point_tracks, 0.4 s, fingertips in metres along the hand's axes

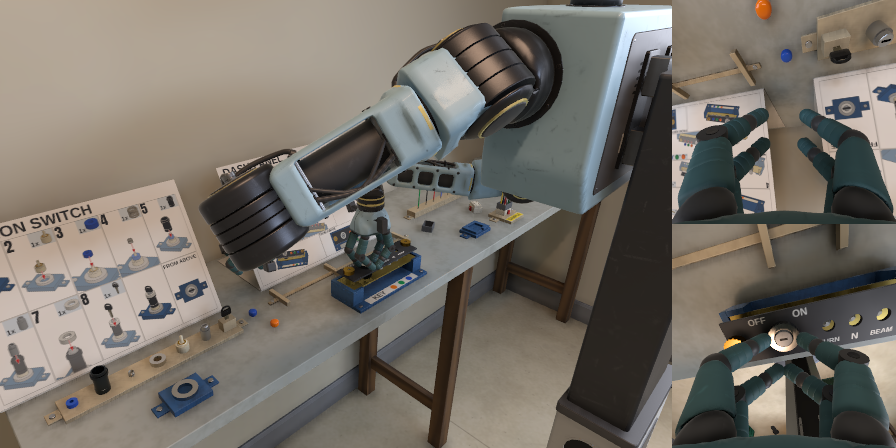R 77 87 1080, 2 92 39, 86 -22 47, 25, tips 18 -20 130, 19 21 131, -19 7 127, -19 -7 126. L -182 74 995, -27 54 80, -88 21 -43, 31, tips 18 24 131, 19 -24 131, -19 -24 131, -19 24 131. Base. Camera 1454, 1 -90 -44
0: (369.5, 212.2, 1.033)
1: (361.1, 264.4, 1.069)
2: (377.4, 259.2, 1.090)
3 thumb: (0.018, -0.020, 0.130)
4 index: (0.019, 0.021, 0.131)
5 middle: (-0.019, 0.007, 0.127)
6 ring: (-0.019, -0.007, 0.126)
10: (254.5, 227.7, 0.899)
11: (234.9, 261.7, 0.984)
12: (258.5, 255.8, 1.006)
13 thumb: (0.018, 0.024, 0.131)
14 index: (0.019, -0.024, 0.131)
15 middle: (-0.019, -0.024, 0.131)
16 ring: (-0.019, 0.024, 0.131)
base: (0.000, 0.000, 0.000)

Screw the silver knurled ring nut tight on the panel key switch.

0: (369.5, 212.5, 1.033)
1: (361.4, 264.6, 1.070)
2: (377.2, 259.6, 1.090)
3 thumb: (0.018, -0.021, 0.131)
4 index: (0.019, 0.020, 0.131)
5 middle: (-0.019, 0.012, 0.129)
6 ring: (-0.019, -0.012, 0.128)
10: (254.5, 227.7, 0.899)
11: (234.7, 261.8, 0.983)
12: (258.5, 255.9, 1.006)
13 thumb: (0.018, 0.023, 0.131)
15 middle: (-0.019, -0.023, 0.131)
